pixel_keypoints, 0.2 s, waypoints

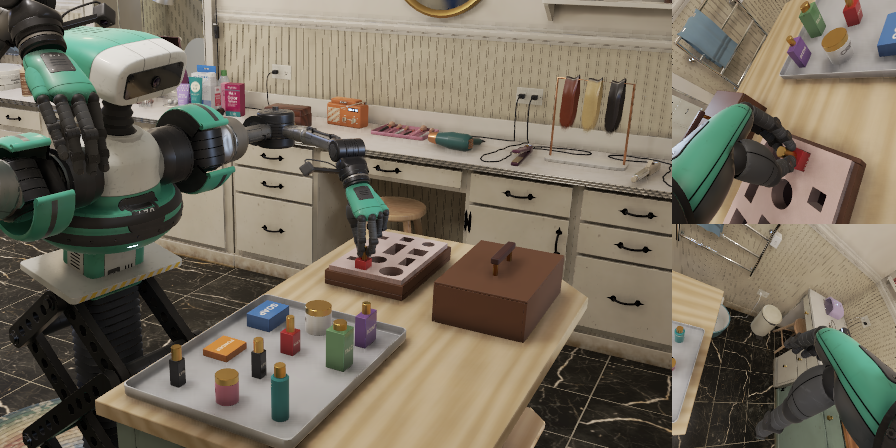R -336 -92 1061, -1 95 32, 63 26 -73, 96, tips 15 -12 123, 21 106 124, 4 106 125, -13 107 122, -28 104 102. L 56 54 1714, 4 96 29, -36 -25 90, 5, tips 15 -38 123, 24 -56 124, 5 -59 125, -10 -43 56, -22 -42 51. Base. Camera 691, 1 -95 -32

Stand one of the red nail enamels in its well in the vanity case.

R237258500 L523459501523539499526542503t500499499m500501500r500500500l501501500 B500500500
